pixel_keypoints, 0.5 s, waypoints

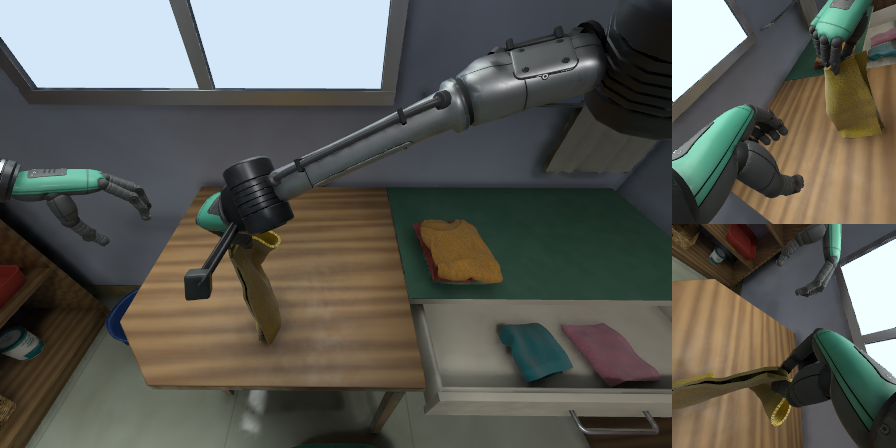R -166 29 469, 6 42 90, -90 -36 23, 0, tips 16 35 125, 17 50 124, 7 45 63, -10 43 56, -22 42 51. L -376 3 473, 26 68 68, -73 60 -32, 60, tips 15 -9 125, 21 -84 125, 4 -84 125, -13 -84 121, -28 -87 109. Base. Head 0 41. Camera 1375, 0 -71 -70

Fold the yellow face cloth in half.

R402490529431538524422531522t504538481i506470481m500500500r500500500l501499501 L222417500264522498310480502t500499500i500500500m500500500r500500500l500501500 B500500500 E500500
